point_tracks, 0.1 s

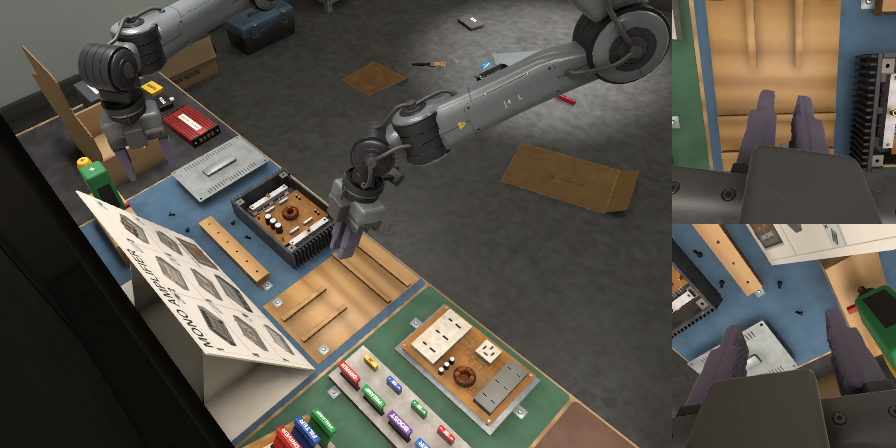R -346 -108 983, 6 67 74, -94 30 -19, 64. L 12 41 945, -23 76 60, -51 -62 60, 17. Base. Camera 868, -7 -66 -75
0: (127.7, 112.5, 0.894)
1: (172.9, 159.2, 0.991)
2: (127.8, 171.7, 0.975)
10: (358.6, 192.9, 0.873)
11: (336.2, 239.5, 0.956)
12: (346.7, 252.7, 0.935)
base: (0.000, 0.000, 0.000)

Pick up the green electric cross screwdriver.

0: (94.2, 99.7, 0.877)
1: (142.9, 146.5, 0.978)
2: (97.4, 162.4, 0.955)
10: (358.4, 192.9, 0.873)
11: (336.2, 239.5, 0.956)
12: (346.7, 252.7, 0.935)
